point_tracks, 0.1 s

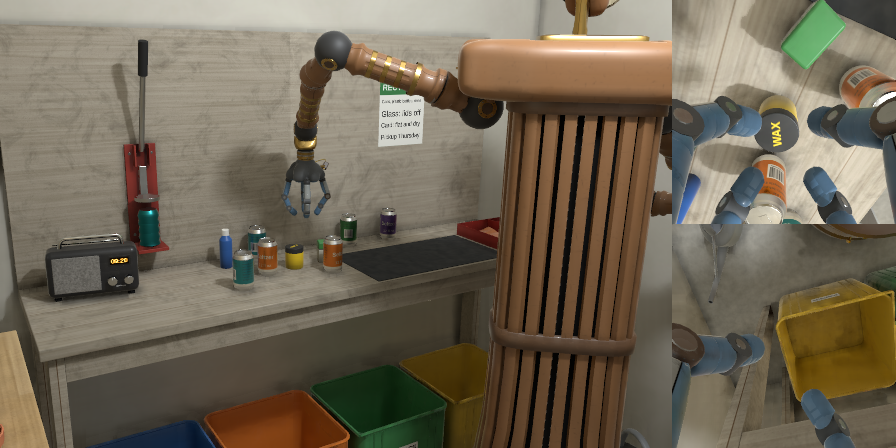R 812 142 2373, -1 97 26, -87 -14 47, 50, tips 0 -35 179, 146 0 158, 0 35 179, -146 0 157. L -106 -47 2267, -1 97 26, 99 -2 12, 57, tips 0 39 179, 38 0 179, 0 -38 179, -38 0 179. Base. Camera 739, 1 -97 -26
0: (561.7, 230.2, 2.342)
1: (568.2, 263.6, 2.357)
2: (548.4, 260.4, 2.389)
3: (0.000, -0.035, 0.179)
4: (0.146, 0.000, 0.158)
5: (0.000, 0.035, 0.179)
6: (-0.146, 0.000, 0.157)
10: (304.5, 175.3, 2.236)
11: (315.6, 209.2, 2.272)
12: (293.5, 209.6, 2.262)
13: (0.000, 0.039, 0.179)
14: (0.038, 0.000, 0.179)
15: (0.000, -0.038, 0.179)
16: (-0.038, 0.000, 0.179)
base: (0.000, 0.000, 0.000)

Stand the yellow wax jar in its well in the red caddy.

0: (561.7, 230.2, 2.342)
1: (568.2, 263.6, 2.357)
2: (548.5, 260.4, 2.389)
3: (0.000, -0.034, 0.179)
10: (300.2, 178.5, 2.227)
11: (314.7, 212.5, 2.263)
12: (285.3, 212.7, 2.251)
13: (0.000, 0.051, 0.179)
14: (0.050, 0.000, 0.179)
15: (0.000, -0.051, 0.179)
16: (-0.051, 0.000, 0.179)
